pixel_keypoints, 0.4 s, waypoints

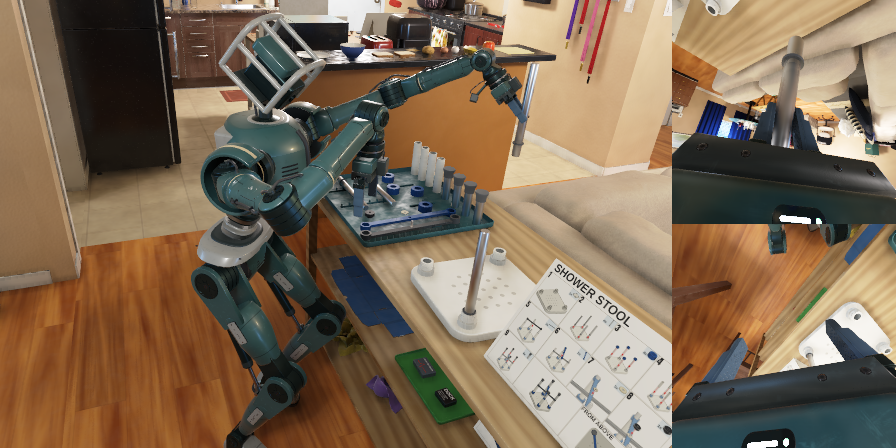R 71 -55 1258, -4 88 47, 33 -44 84, 110. L 559 -319 1566, 59 80 7, 45 -40 79, 24. Base. Camera 909, 4 -88 -48

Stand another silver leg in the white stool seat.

R532395498521482499536450499 L663291497686339492685341504 B538461389
